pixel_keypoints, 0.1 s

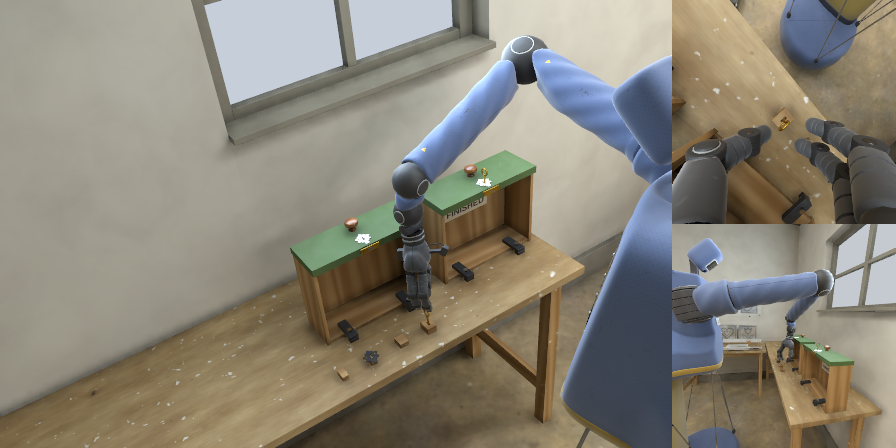R 241 198 1693, 22 88 43, -28 48 -83, 37, tips 0 -28 177, 15 37 178, -15 25 178. Base. Camera 1268, -15 -81 -57

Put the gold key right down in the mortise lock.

R583562504591608505589626505t500501500i500500500m500500500 B500500500
